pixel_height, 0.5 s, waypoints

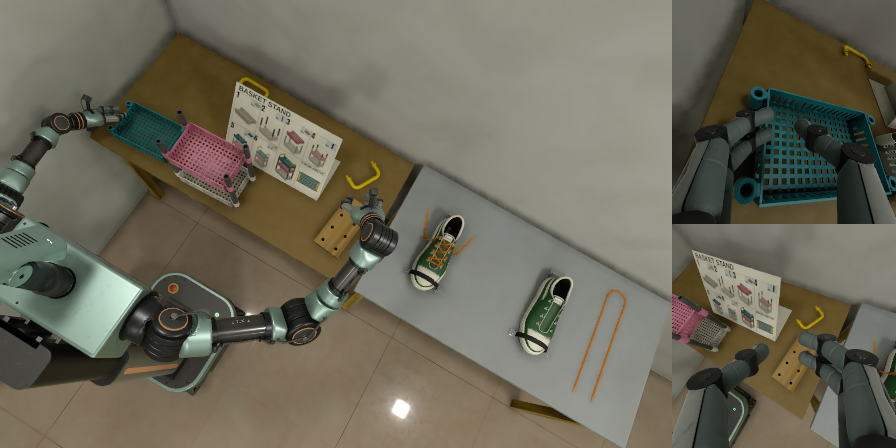R 177 1163 415, -8 74 67, 100 10 1, 30, tips 0 -24 145, 12 23 147, -12 23 147. L -662 1515 851, 56 61 57, 83 -35 -43, 21, tips 0 20 145, 12 -19 147, -12 -19 147. Base. Camera 1607, 9 96 28, 100 -9 0

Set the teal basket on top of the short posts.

R358199443500500500501t500500501i500500500m500500500 L117113086498498500501t500500500i500500500m500500500 B500500500
